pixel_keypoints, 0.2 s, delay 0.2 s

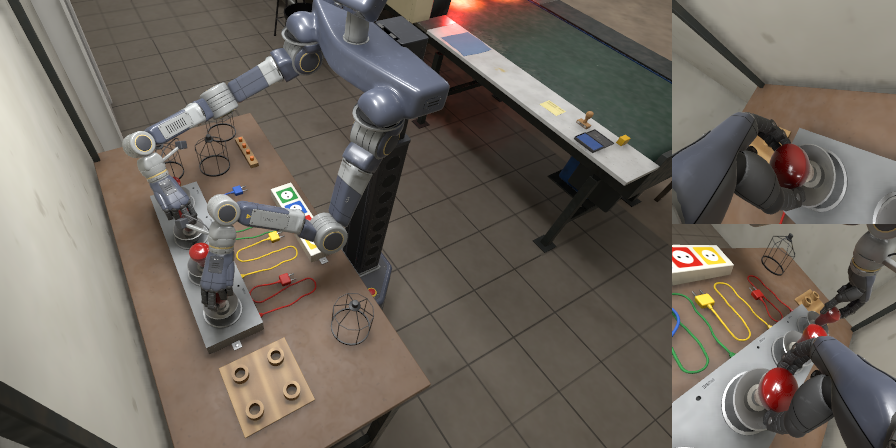R -449 -25 1227, -6 62 78, 70 58 -41, 54, tips 15 11 125, 24 80 126, 6 81 126, -10 40 66, -21 39 60. L -309 181 1075, -6 62 78, 12 -77 63, 54, tips 16 -10 124, 23 -78 126, 6 -80 126, -10 -40 66, -22 -40 59. Base. Camera 1117, 6 -62 -78

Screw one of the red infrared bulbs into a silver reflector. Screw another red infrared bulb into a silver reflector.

R339445500350475502347497498t502519498i499491499m500489497r500500497l501501496 L373564501390593491372610511t500484498i500508499m500509498r500500497l501500498 B500500500
